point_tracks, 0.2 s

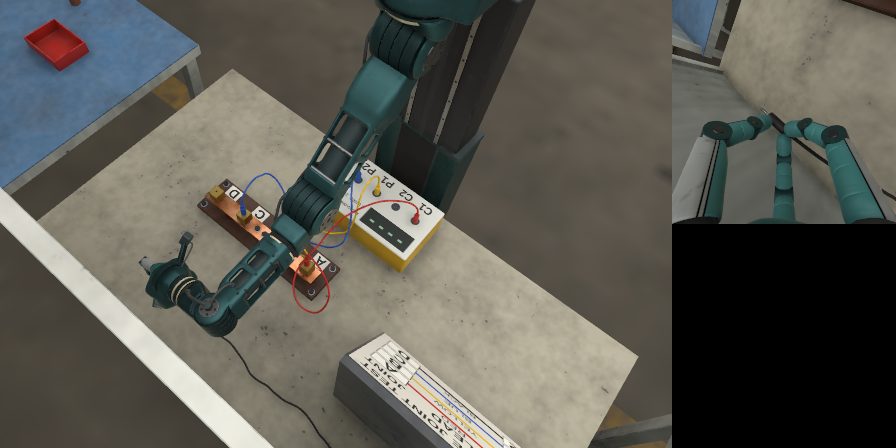R -375 120 1129, -50 3 86, 61 72 33, 14, tips 0 -25 152, 8 5 149, -10 6 150. Base. Camera 1228, 4 -46 -89
0: (172.7, 282.9, 1.025)
1: (153.6, 273.6, 1.123)
2: (165.0, 284.5, 1.134)
3: (0.000, -0.025, 0.152)
4: (0.008, 0.005, 0.149)
5: (-0.010, 0.006, 0.150)
base: (0.000, 0.000, 0.000)

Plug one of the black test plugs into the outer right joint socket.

0: (172.5, 282.9, 1.024)
1: (155.8, 275.9, 1.125)
2: (162.6, 282.3, 1.131)
3: (0.000, -0.025, 0.153)
4: (-0.001, 0.000, 0.143)
5: (0.001, 0.001, 0.145)
